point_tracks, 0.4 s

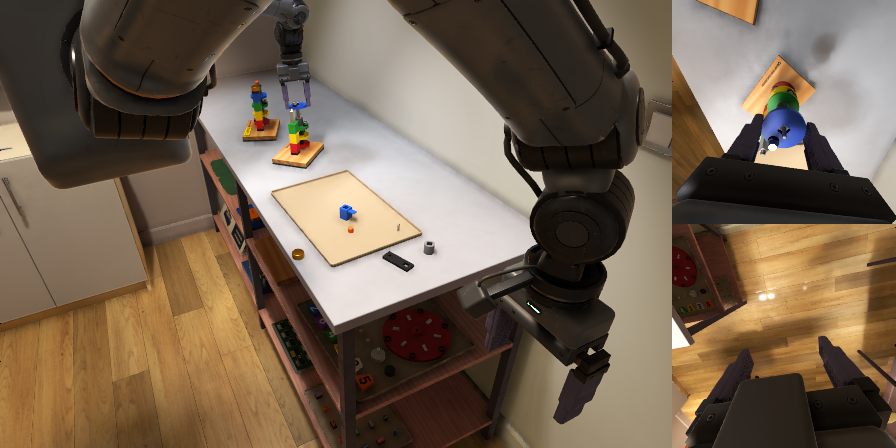R 213 161 509, 3 82 57, 43 50 -75, 94. L -122 -382 1468, 9 88 46, 98 -16 10, 57. Base. Camera 686, -3 -82 -57
0: (555.8, 288.6, 0.441)
1: (493.8, 334.6, 0.551)
2: (571.9, 411.8, 0.466)
10: (291.4, 62.9, 1.413)
11: (308.5, 100.9, 1.472)
12: (284.6, 104.0, 1.464)
base: (0.000, 0.000, 0.000)

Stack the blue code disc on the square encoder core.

0: (555.7, 288.5, 0.441)
1: (493.8, 334.5, 0.552)
2: (571.8, 411.7, 0.466)
10: (291.5, 64.5, 1.418)
11: (307.5, 102.5, 1.473)
12: (286.7, 105.5, 1.464)
